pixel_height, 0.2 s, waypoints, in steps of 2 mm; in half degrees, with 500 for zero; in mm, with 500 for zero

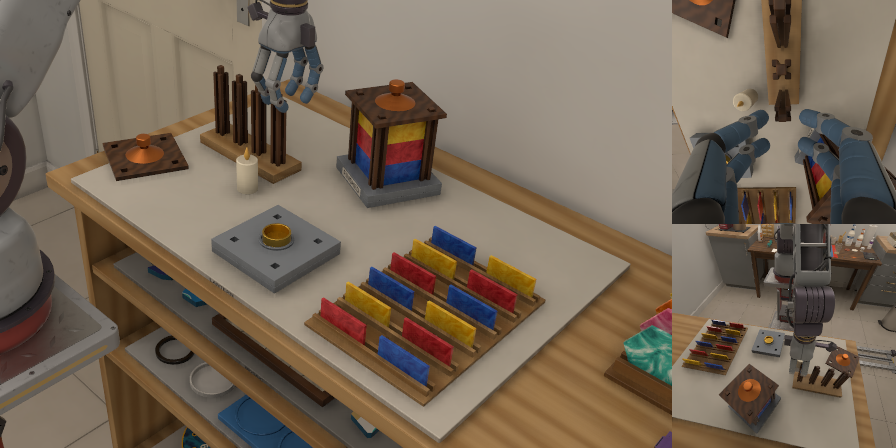R -52 598 1233, -1 100 0, 68 0 73, 33, tips 19 -24 147, 18 25 146, -18 24 147, -18 -25 146. Camera 1624, 3 57 82, 100 -5 0

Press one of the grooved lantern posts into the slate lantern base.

R286114495500500500492t500505500i500496500m500495500r500504500
